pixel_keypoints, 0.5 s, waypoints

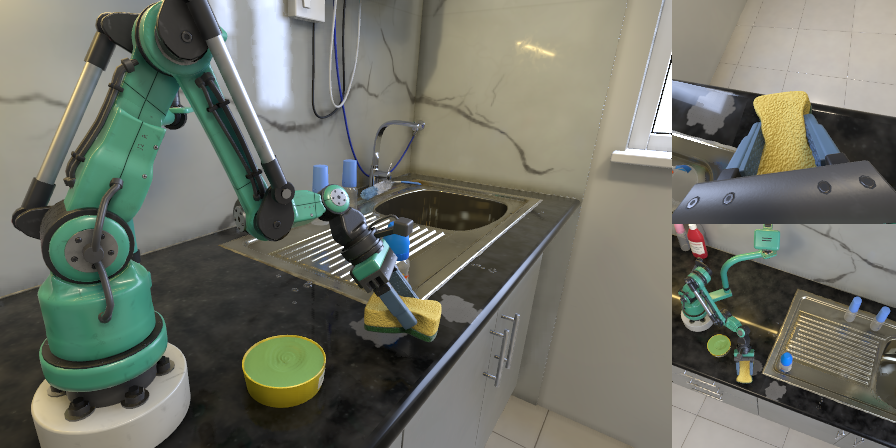R 99 115 547, 60 80 9, -28 31 -91, 41. Camera 342, 2 -95 -32

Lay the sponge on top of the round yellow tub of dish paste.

R494510480550615444530644458
